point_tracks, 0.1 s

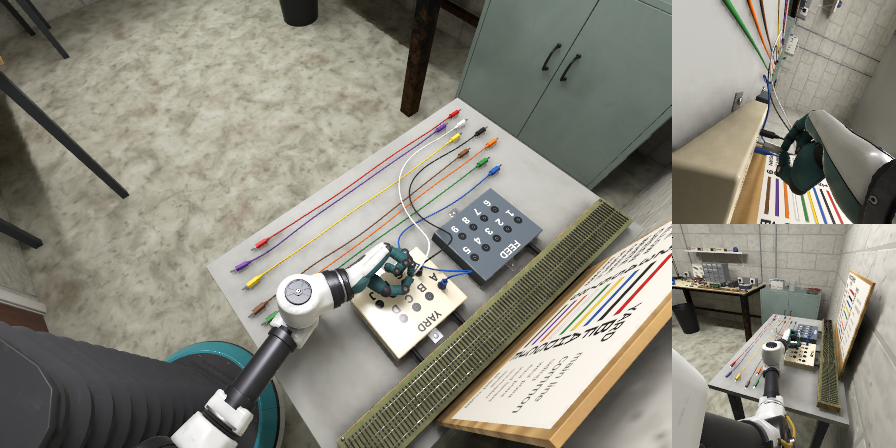R 149 99 636, 94 32 10, 28 -91 29, 0, tips 16 38 106, 19 52 108, 7 45 62, -10 43 55, -22 42 50. Base. Camera 694, -5 -47 -88
0: (354.7, 256.0, 0.623)
1: (414.0, 281.5, 0.633)
2: (416.3, 271.2, 0.639)
3: (0.016, 0.038, 0.106)
4: (0.019, 0.052, 0.108)
5: (0.007, 0.045, 0.062)
6: (-0.010, 0.043, 0.055)
7: (-0.022, 0.042, 0.050)
base: (0.000, 0.000, 0.000)

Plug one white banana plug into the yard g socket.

0: (351.9, 255.1, 0.630)
1: (411.3, 280.5, 0.636)
2: (413.5, 270.3, 0.642)
3: (0.018, 0.045, 0.103)
4: (0.020, 0.046, 0.105)
6: (-0.010, 0.043, 0.056)
